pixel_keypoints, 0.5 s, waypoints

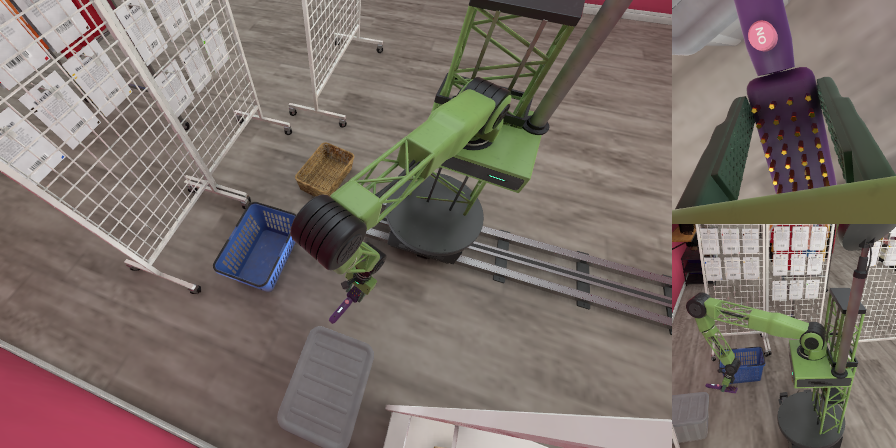R 72 287 1258, -19 70 69, -75 -56 35, 51. Camera 1636, -4 -50 -87

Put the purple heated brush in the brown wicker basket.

R500543544497575544489559543
